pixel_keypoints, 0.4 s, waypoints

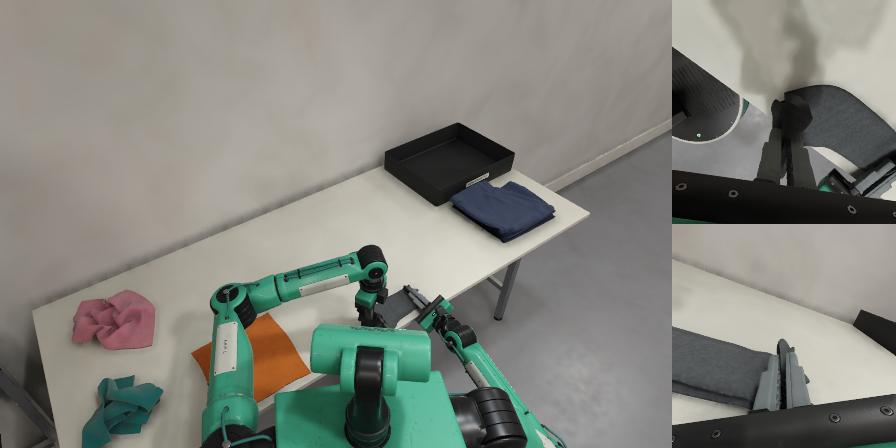R 251 227 1511, -55 -53 65, 71 -71 2, 5. L 99 257 1356, 3 76 65, 47 -58 66, 7. Base. Camera 2039, -3 -76 -65

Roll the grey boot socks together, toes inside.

R601640497574607498577602495 L534590500534628498532635502 B500500500
